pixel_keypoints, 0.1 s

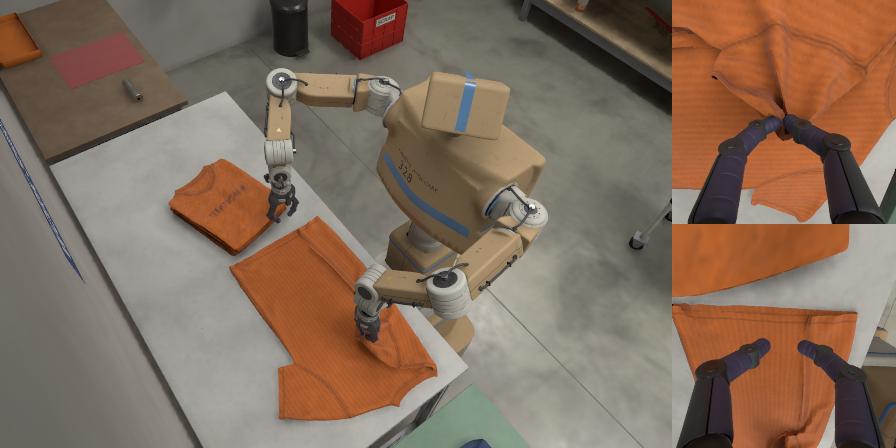R -171 -25 1752, -3 58 82, 80 -48 36, 28, tips 0 -23 146, 0 22 147. L 87 324 1575, 0 56 83, 59 67 -45, 0, tips 0 7 147, 0 -9 148. Base. Camera 1558, 3 -58 -82

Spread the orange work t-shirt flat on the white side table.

R445453500441492500453482500i500500500 L535631490536659491532651492t500464475i500548461
